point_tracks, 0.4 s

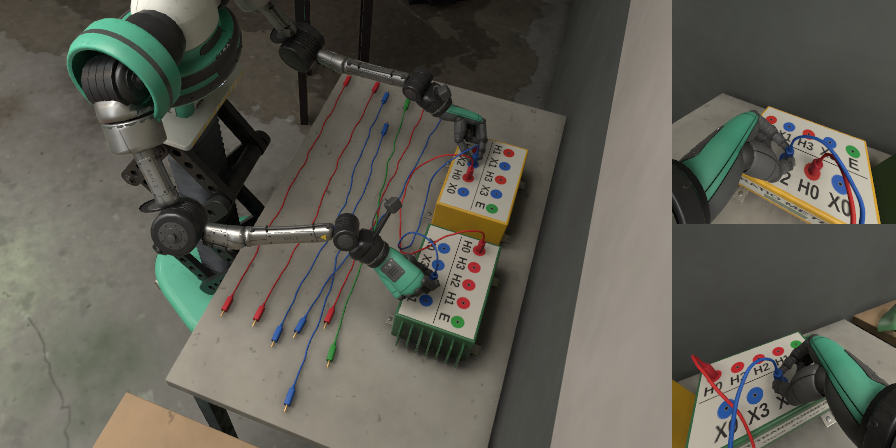R 199 113 1249, 62 18 77, 47 70 -54, 3, tips 17 34 124, 16 60 125, 6 45 63, -10 43 56, -22 41 51. L 334 -166 1445, 21 95 24, -95 26 -18, 4, tips 16 -33 124, 16 -59 126, 7 -46 62, -10 -44 55, -23 -42 50. Base. Camera 1209, 1 -58 -82
0: (399.6, 270.1, 1.157)
1: (427.2, 272.9, 1.256)
2: (433.3, 281.1, 1.243)
3: (0.017, 0.034, 0.124)
4: (0.016, 0.060, 0.125)
5: (0.006, 0.045, 0.063)
6: (-0.010, 0.043, 0.056)
7: (-0.022, 0.041, 0.051)
10: (465.5, 104.9, 1.417)
11: (468.9, 155.5, 1.443)
12: (477.9, 153.1, 1.448)
13: (0.016, -0.033, 0.124)
14: (0.016, -0.059, 0.126)
15: (0.007, -0.046, 0.062)
16: (-0.010, -0.044, 0.055)
17: (-0.023, -0.042, 0.050)
base: (0.000, 0.000, 0.000)

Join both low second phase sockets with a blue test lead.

0: (395.1, 266.5, 1.134)
1: (421.8, 269.4, 1.235)
2: (429.4, 279.3, 1.220)
3: (0.017, 0.032, 0.123)
4: (0.015, 0.063, 0.124)
6: (-0.011, 0.043, 0.056)
7: (-0.021, 0.042, 0.052)
10: (464.5, 94.4, 1.406)
11: (466.1, 145.9, 1.434)
12: (478.1, 142.8, 1.439)
13: (0.015, -0.028, 0.124)
14: (0.015, -0.065, 0.125)
15: (0.007, -0.045, 0.065)
16: (-0.010, -0.043, 0.058)
17: (-0.022, -0.041, 0.053)
